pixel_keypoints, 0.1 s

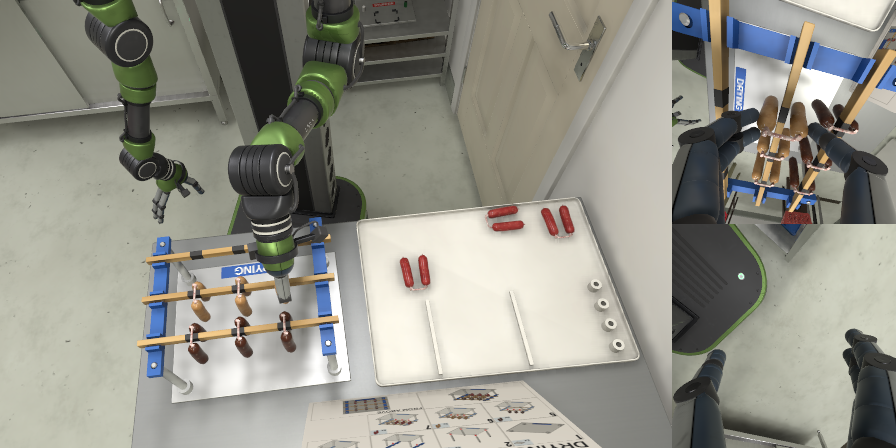R -458 -60 1491, -6 60 80, -70 55 -46, 126, tips 0 -75 146, 12 74 147, -12 74 147. L -101 93 893, -6 49 87, 26 85 -46, 52, tips 0 35 146, 12 -35 147, -12 -33 146. Base. Camera 1820, -6 -50 -87

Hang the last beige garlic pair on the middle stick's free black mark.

R336427500t500500500i500500500m500500500 L442542528448611526441561523t500499500i500502500m500500500 B500500500
